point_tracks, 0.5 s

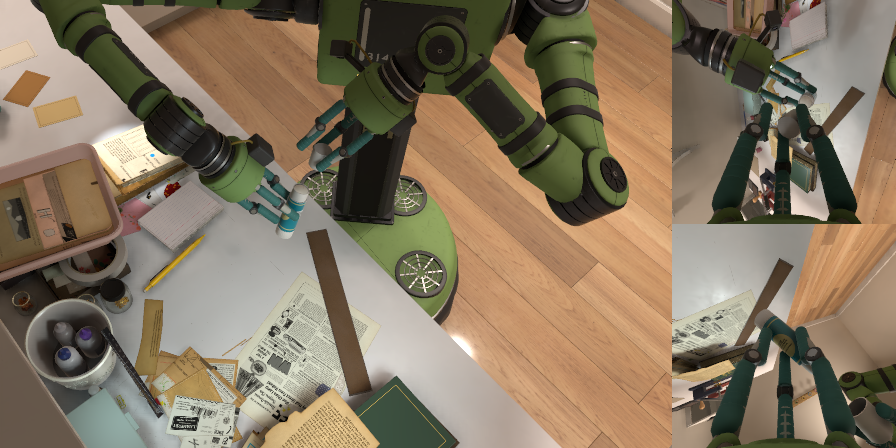R -81 -23 1032, 57 46 68, 21 -88 43, 33. L -27 -105 947, -71 53 46, 23 -44 87, 33. Camera 1024, 6 -52 -85
0: (230.1, 167.8, 0.951)
1: (278.5, 222.9, 1.021)
2: (286.7, 193.3, 1.044)
10: (378.4, 97.0, 0.892)
11: (320.7, 143.2, 0.970)
12: (311.2, 155.8, 0.924)

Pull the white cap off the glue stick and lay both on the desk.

0: (232.0, 181.1, 0.953)
1: (268.4, 233.0, 1.035)
2: (268.8, 222.9, 1.048)
10: (404.5, 147.2, 0.913)
11: (349.7, 200.9, 0.975)
12: (349.7, 208.3, 0.959)
